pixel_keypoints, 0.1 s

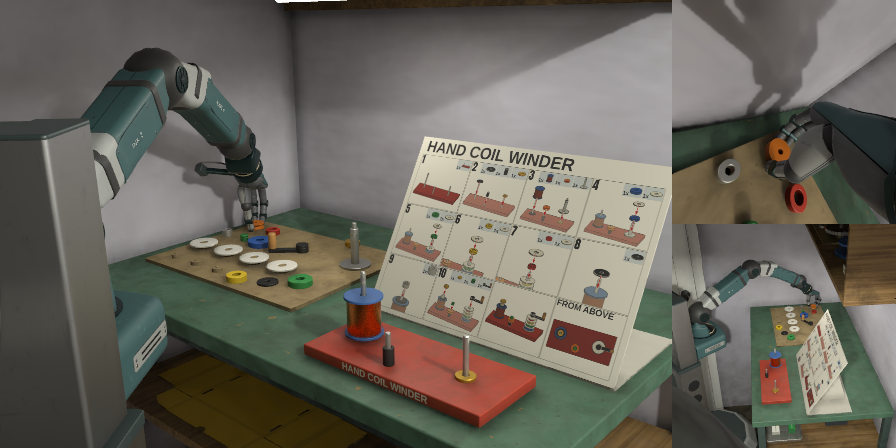R -181 -4 1674, 4 95 30, 23 -30 93, 31, tips 16 23 124, 24 68 125, 7 69 125. Base. Camera 495, -4 -96 -29

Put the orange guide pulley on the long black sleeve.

R414415499416497504421490495t501512498i499494499m500493498 B500500500
